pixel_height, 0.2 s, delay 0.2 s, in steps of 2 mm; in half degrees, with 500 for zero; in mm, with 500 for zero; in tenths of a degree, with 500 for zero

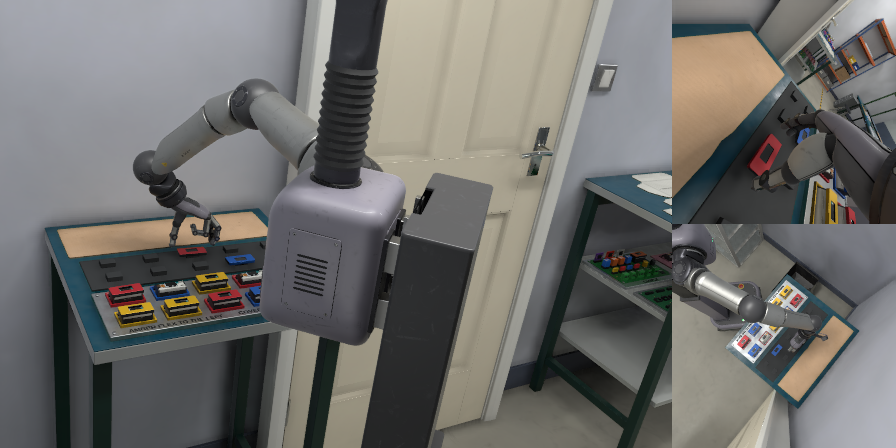R -214 735 1435, 0 100 -1, 91 0 41, 73, tips 12 -4 105, 20 82 105, 5 82 105, -9 34 55. Base. Camera 1626, 6 41 91, 99 -13 0

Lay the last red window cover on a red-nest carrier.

R191241443501500500499t500500500i500500500m500500500r500500499 B500500500
